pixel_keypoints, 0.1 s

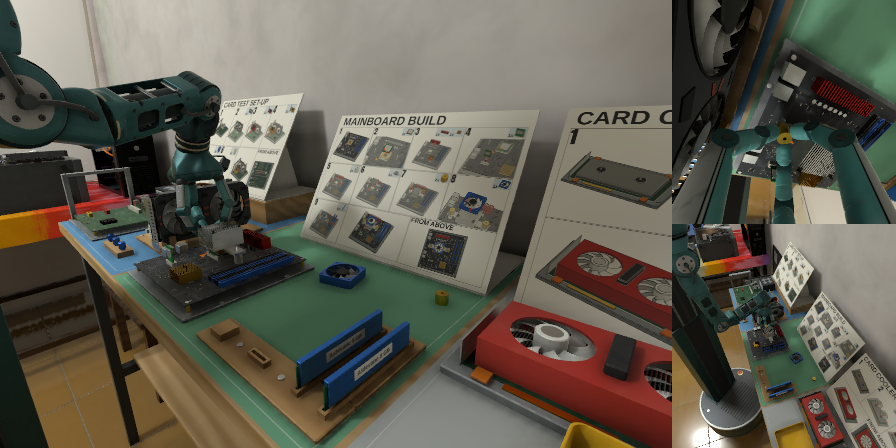R -252 8 682, 13 98 17, 65 5 -76, 16, tips 0 -15 150, 15 9 150, -15 8 151. Base. Camera 1060, -2 -96 -29

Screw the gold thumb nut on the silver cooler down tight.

R358412496367505494375505504t500501499i501501500m501500499 B500500500
